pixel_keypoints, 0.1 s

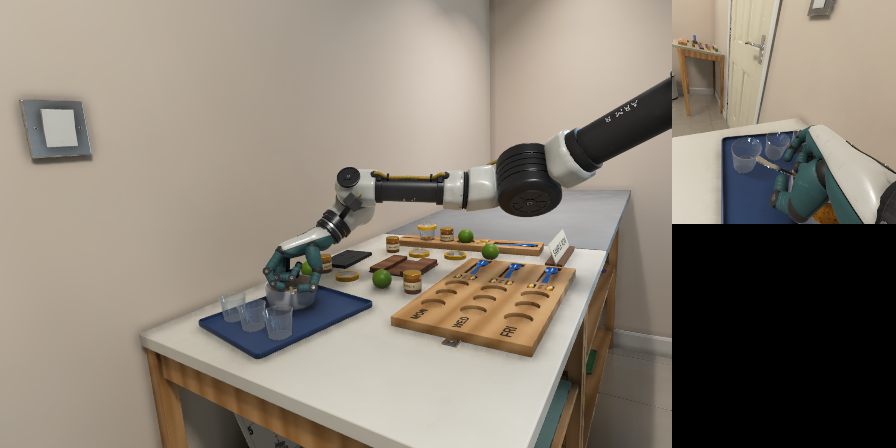R -85 130 776, -12 96 -24, -99 -14 -8, 10, tips 18 29 106, 18 65 107, 7 43 71, -10 40 63, -22 40 57. Base. Camera 316, -7 -98 -18

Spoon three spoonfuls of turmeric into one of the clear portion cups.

R464502502463597502445592501t500500500i500500500m500500503r500500501l500500502 B500500500
